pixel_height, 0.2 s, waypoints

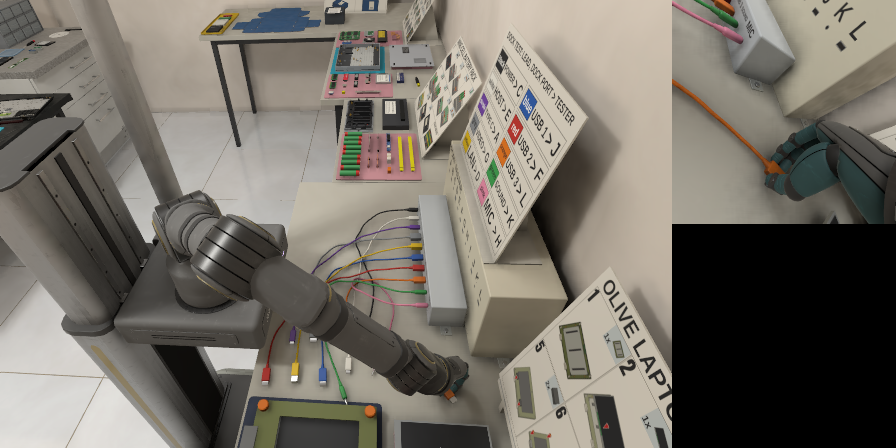R 172 764 364, 3 100 -4, 87 0 50, 11, tips 13 26 104, 20 50 105, 5 50 105. Base. Camera 776, -4 67 74, 100 5 0

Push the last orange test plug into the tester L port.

R446383024500501501490t502519493i498492497m500492496 B500499500
